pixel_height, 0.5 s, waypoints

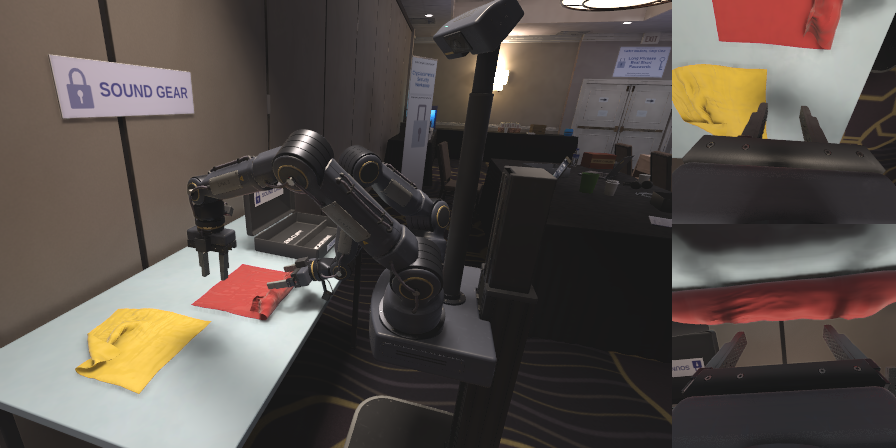R -163 547 1010, -90 34 28, -29 0 -96, 110. L -298 433 809, 0 100 0, 96 0 -29, 45. Base. Camera 615, 1 33 94, 100 -4 0

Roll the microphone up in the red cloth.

R278281048 L214272182
